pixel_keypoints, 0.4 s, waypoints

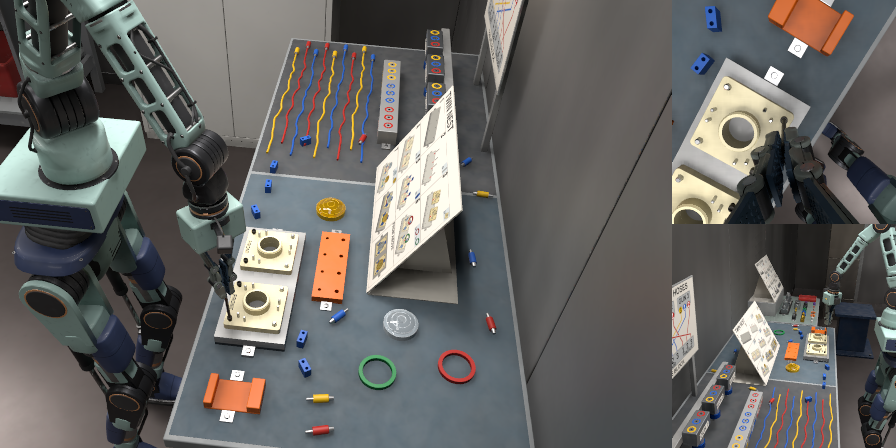R -205 112 1112, 1 77 64, -77 42 -48, 4. Base. Camera 1001, 4 -71 -70

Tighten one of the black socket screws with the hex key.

R383524493394591496385598499 B500500500
